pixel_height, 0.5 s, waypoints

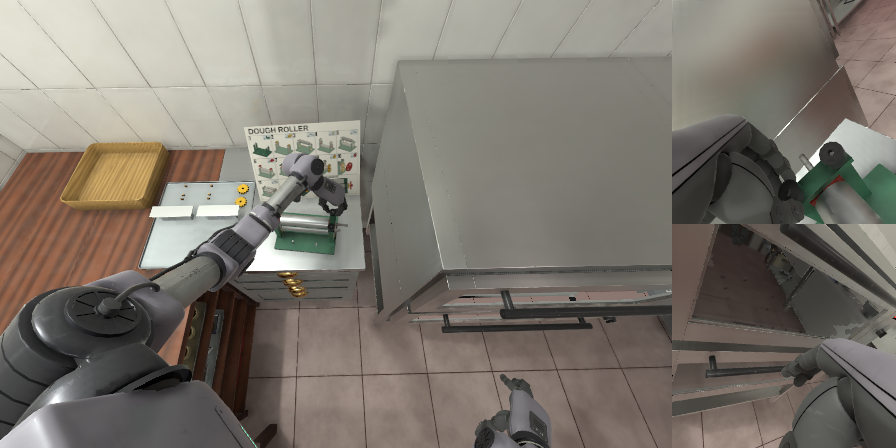R 369 721 -93, 0 100 0, 69 0 73, 96, tips 15 -12 123, 26 106 124, 5 106 125, -11 40 66, -27 37 59. L -12 794 457, 1 100 1, -97 0 24, 15, tips 16 -31 124, 22 -63 126, 5 -60 125, -12 -43 56, -28 -40 51. Base. Head 43 63. Camera 939, 0 89 46, 100 0 0

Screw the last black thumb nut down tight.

R496402218499502500500t499501500i500499500m500500500r500500500l500501500 L332211145500502500503t500502500i500498500m500499500r500501500l500500500 B500500500
